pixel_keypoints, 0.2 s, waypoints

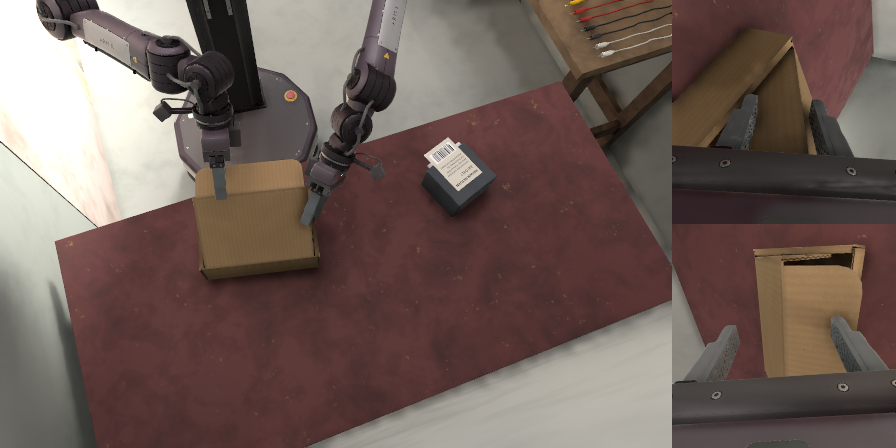R -223 -86 1026, -4 78 62, -19 -62 76, 84. L -51 -18 1102, -38 84 39, -30 28 -91, 47. Base. Camera 1975, 3 -35 -94

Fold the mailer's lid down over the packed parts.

R381349500387456501386410501 L497409500469491503479479498 B500500500
